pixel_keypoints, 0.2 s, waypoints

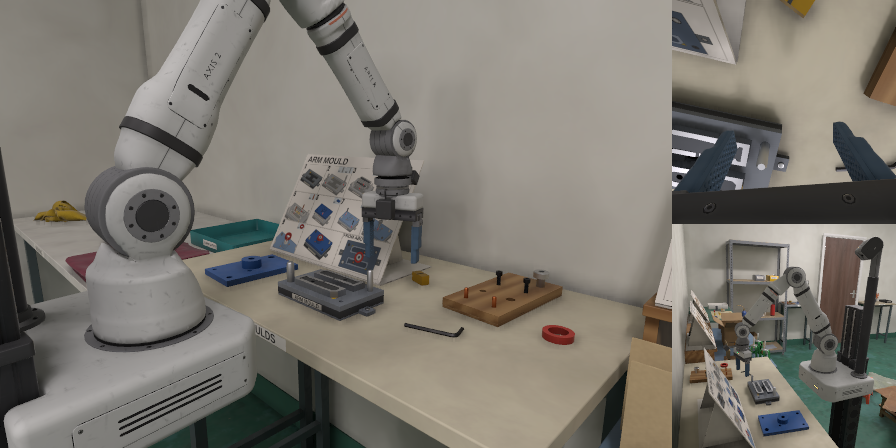R 111 59 896, 1 98 21, 87 9 -48, 85. Camera 344, -2 -98 -21

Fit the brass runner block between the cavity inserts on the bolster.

R574454508552535526596552487
